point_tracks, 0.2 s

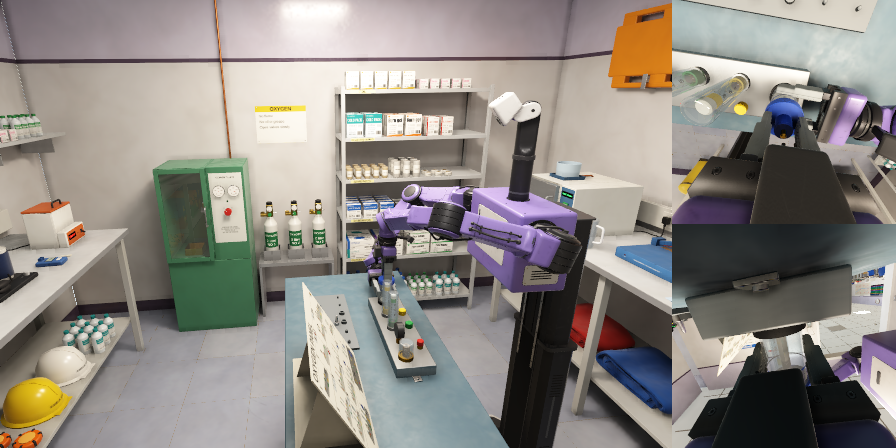R 188 254 1481, 12 45 -88, 99 -5 11, 51. L 186 187 1461, 2 95 32, -8 -32 95, 35. Base. Camera 792, -1 -95 -32
0: (378.3, 273.1, 1.587)
1: (376.0, 291.8, 1.477)
2: (394.7, 290.5, 1.485)
10: (386.4, 243.3, 1.423)
11: (384.2, 270.5, 1.487)
12: (387.1, 277.0, 1.435)
base: (0.000, 0.000, 0.000)

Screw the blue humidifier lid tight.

0: (378.3, 273.6, 1.588)
1: (377.3, 292.4, 1.479)
2: (393.3, 291.3, 1.485)
10: (386.3, 243.4, 1.423)
11: (385.0, 272.6, 1.471)
12: (386.1, 274.9, 1.452)
